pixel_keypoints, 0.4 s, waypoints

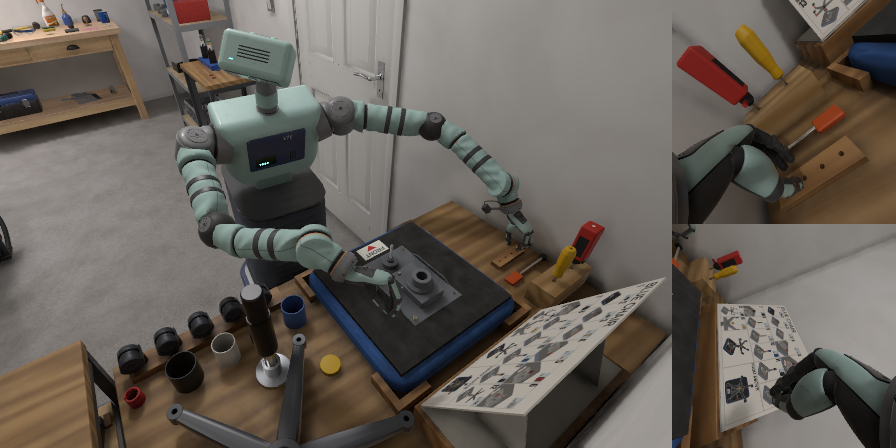R 111 175 718, 38 91 15, 85 -28 -44, 0, tips 10 36 103, 18 41 105, 3 42 105. L 567 66 1126, 1 79 62, -70 -44 57, 18, tips 13 -24 105, 20 -55 106, 5 -54 106. Base. Camera 839, -3 -77 -64

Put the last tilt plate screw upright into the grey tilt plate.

R532548500548628501559626498t500501500i500498500m500500499 L692482515676523513686529519t500500500i500500500m500500500 B500500500
